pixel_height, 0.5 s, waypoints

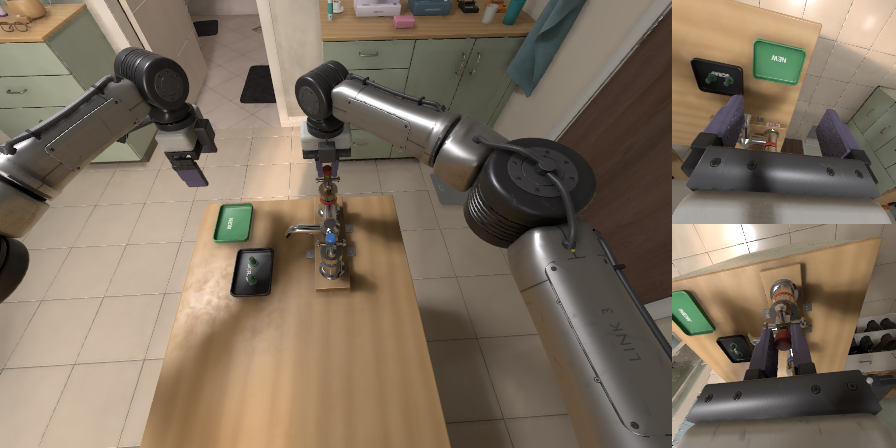R -20 413 427, 0 100 0, 100 0 7, 20. L -279 384 409, 0 100 0, -7 0 100, 90. Base. Camera 592, 0 83 56, 100 0 0

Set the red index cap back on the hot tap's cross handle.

R326170168500501500481 L201163207500500500500 B500500500
